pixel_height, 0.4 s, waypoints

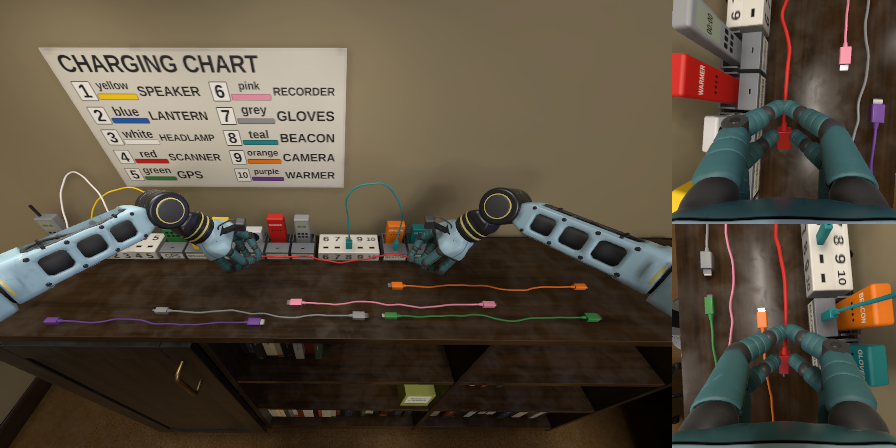R 198 497 407, -49 86 15, 8 -13 99, 0, tips 18 -2 131, 19 7 131, -19 12 130, -19 -11 130. L -202 493 411, 47 86 22, 5 22 -97, 0, tips 19 5 131, 19 -5 132, -19 -13 131, -19 13 131. Base. Head 0 43. Camera 576, 0 68 73, 100 0 0

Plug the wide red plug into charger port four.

R423256101533518542500t500527480i500460467m500462472r500538472 L250255105538484460500t500472480i500541465m500540472r500460472 B500500500 E500500
